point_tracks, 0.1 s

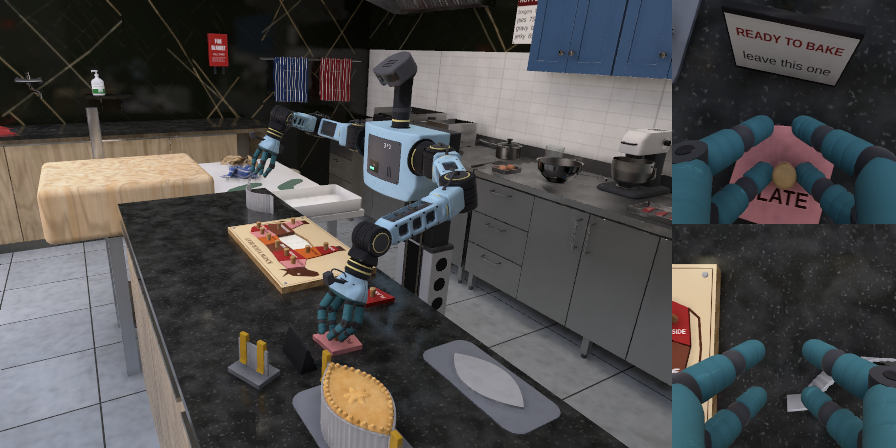R -288 -199 1770, -40 91 11, -48 -31 82, 24, tips 19 -20 131, 19 20 131, -19 20 131, -19 -20 131. L -7 236 1029, -38 92 2, -64 -28 71, 11, tips 19 13 131, 19 -15 131, -19 -15 131, -19 15 131. Base. Camera 612, 3 -94 -34
0: (270.7, 140.4, 1.756)
1: (260.5, 171.3, 1.752)
2: (256.4, 168.7, 1.788)
3: (0.019, -0.020, 0.131)
4: (0.019, 0.020, 0.131)
5: (-0.019, 0.020, 0.131)
6: (-0.019, -0.020, 0.131)
10: (352.8, 280.2, 1.027)
11: (327.2, 327.6, 1.040)
12: (336.3, 333.9, 1.018)
13: (0.019, 0.013, 0.131)
14: (0.019, -0.015, 0.131)
15: (-0.019, -0.015, 0.131)
16: (-0.019, 0.015, 0.131)
base: (0.000, 0.000, 0.000)

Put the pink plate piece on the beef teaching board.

0: (270.6, 140.4, 1.756)
1: (260.4, 171.3, 1.752)
2: (256.3, 168.7, 1.788)
5: (-0.019, 0.021, 0.131)
6: (-0.019, -0.021, 0.131)
10: (352.7, 280.2, 1.027)
11: (328.4, 328.6, 1.037)
12: (335.0, 333.1, 1.021)
13: (0.019, 0.008, 0.131)
14: (0.019, -0.010, 0.131)
15: (-0.019, -0.010, 0.131)
16: (-0.019, 0.011, 0.131)
